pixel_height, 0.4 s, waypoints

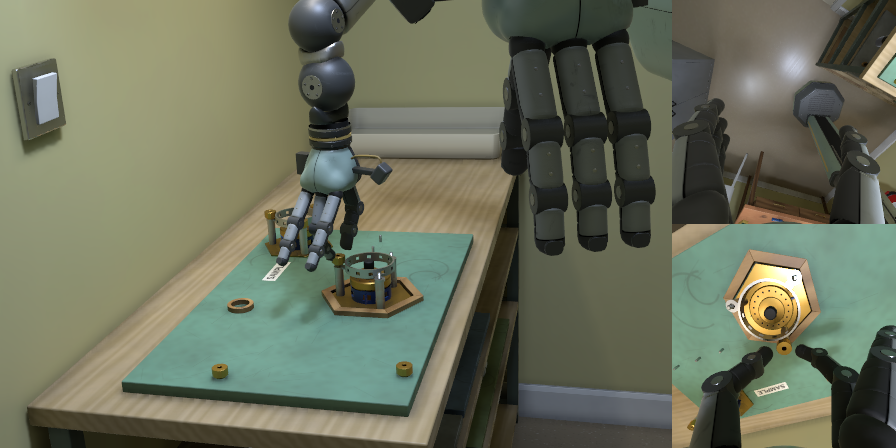R -25 443 1226, 0 100 0, -54 1 -84, 25, tips 0 -22 145, 23 101 131, 0 21 147, -23 102 130. L 119 158 525, 0 100 0, -9 0 100, 126, tips 0 76 145, 23 -74 147, 0 -74 147, -23 -74 147. Base. Camera 540, -2 32 95, 100 6 0

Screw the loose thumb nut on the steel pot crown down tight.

R337241101500500500499t500499500i500501499m500500500r500501499 L549181382500500500500 B500500500
